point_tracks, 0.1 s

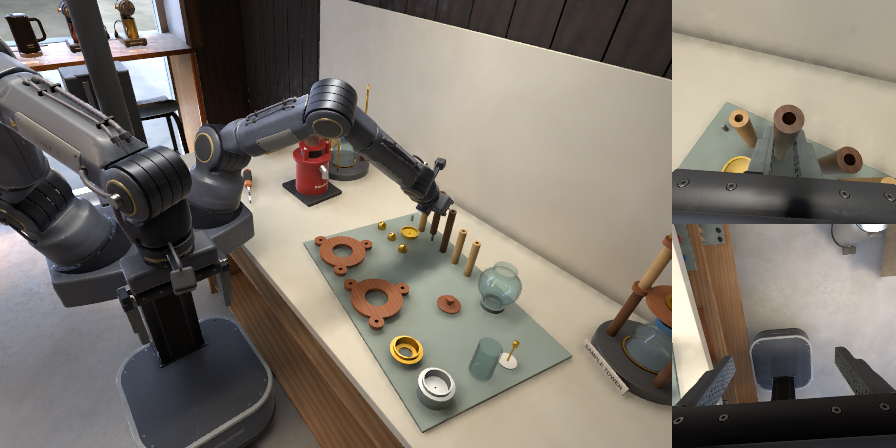R -218 132 583, -4 80 60, -80 33 -50, 110. L 300 -42 1172, 45 29 85, 72 44 -53, 19. Base. Camera 781, 4 -80 -60
0: (168.0, 251.2, 0.511)
1: (226.9, 294.8, 0.615)
2: (138.5, 334.6, 0.550)
10: (427.0, 194.4, 1.070)
11: (443.2, 211.5, 1.161)
12: (431.8, 205.9, 1.182)
base: (0.000, 0.000, 0.000)

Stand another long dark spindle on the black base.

0: (167.9, 251.3, 0.511)
1: (226.9, 294.8, 0.615)
2: (138.4, 334.6, 0.550)
10: (428.0, 190.4, 1.062)
11: (441.3, 206.6, 1.158)
12: (435.4, 203.7, 1.169)
